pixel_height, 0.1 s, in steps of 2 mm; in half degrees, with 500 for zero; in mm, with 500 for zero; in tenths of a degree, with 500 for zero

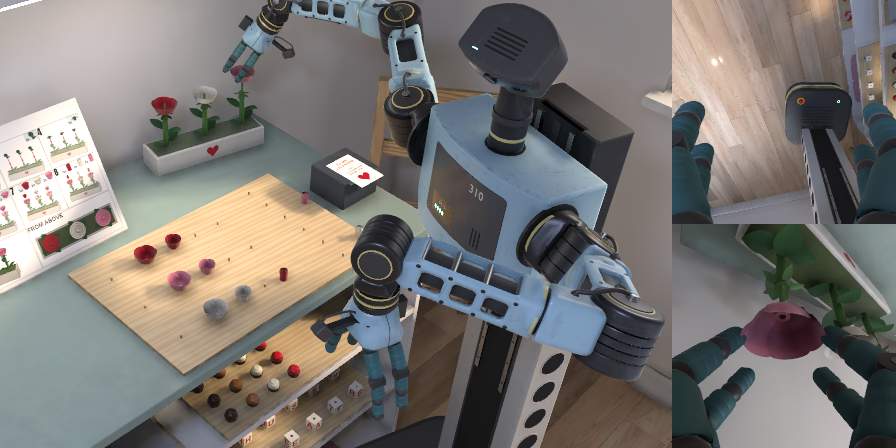R -158 1000 1909, -50 86 10, -21 -1 -98, 54, tips 18 -35 131, 19 35 131, -19 31 131, -19 -32 131. L 113 902 848, 0 100 0, -49 0 87, 112, tips 19 66 131, 19 -66 131, -19 -66 131, -19 66 131. Base. Camera 2012, 5 61 79, 100 -8 0

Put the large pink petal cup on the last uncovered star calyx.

R237068503500500500485t500502500i500496500m500500500r500500500 L364371555500500500500 B500500500
